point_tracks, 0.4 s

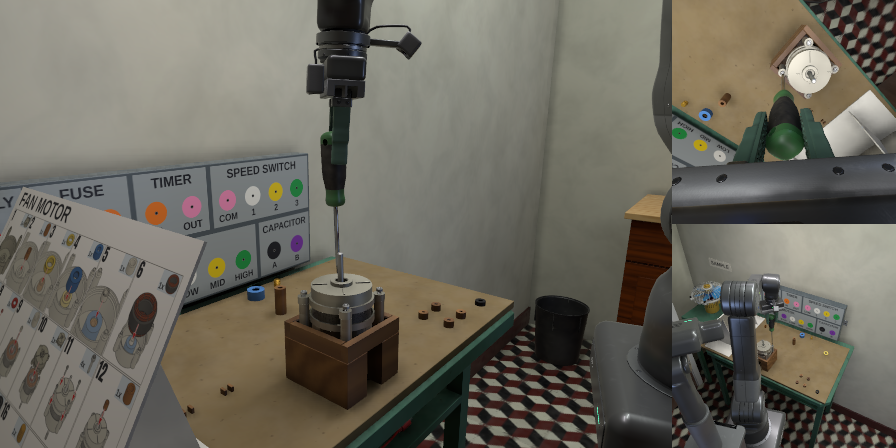R 2 -95 636, -5 97 22, 11 23 -97, 32. Base. Camera 381, -1 -97 -24
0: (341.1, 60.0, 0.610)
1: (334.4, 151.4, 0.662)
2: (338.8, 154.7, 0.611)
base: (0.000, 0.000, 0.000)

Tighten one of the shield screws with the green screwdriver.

0: (337.3, 59.8, 0.614)
1: (322.6, 152.1, 0.646)
2: (350.6, 153.0, 0.625)
